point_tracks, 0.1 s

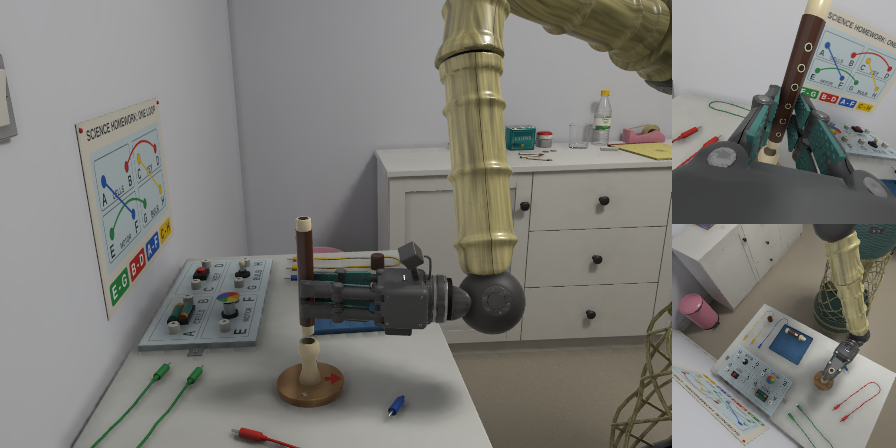R -27 95 764, -100 -2 9, 9 -30 95, 21. Camera 465, -3 -95 -30
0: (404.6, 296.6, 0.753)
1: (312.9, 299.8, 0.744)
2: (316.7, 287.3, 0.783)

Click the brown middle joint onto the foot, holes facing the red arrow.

0: (403.8, 301.3, 0.753)
1: (312.4, 303.1, 0.748)
2: (316.0, 292.2, 0.782)
